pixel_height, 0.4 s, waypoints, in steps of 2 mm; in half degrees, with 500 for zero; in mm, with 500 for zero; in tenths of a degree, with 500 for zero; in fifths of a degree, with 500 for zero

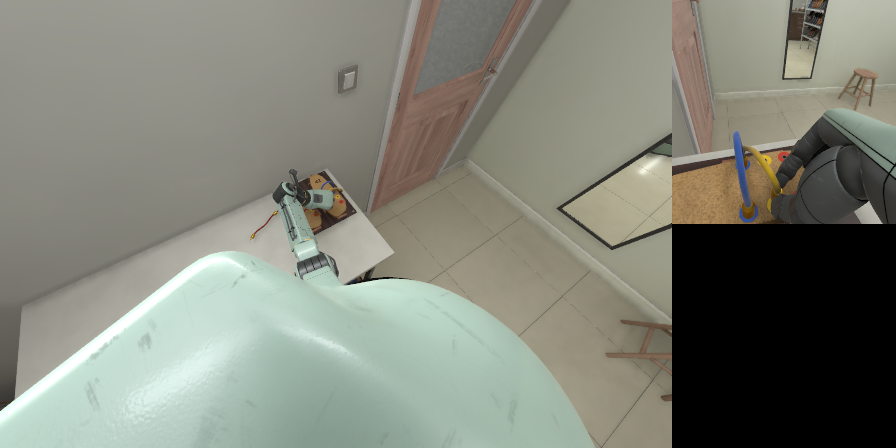R -51 835 609, 3 88 47, 100 0 -6, 0, tips 15 42 148, 24 68 150, 8 54 76, -14 52 67. Base. Head 43 60. Camera 1721, 0 87 50, 100 0 0

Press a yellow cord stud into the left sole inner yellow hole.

R324198444497500514500t507520493i501480492m500500501r500500500 B500500500
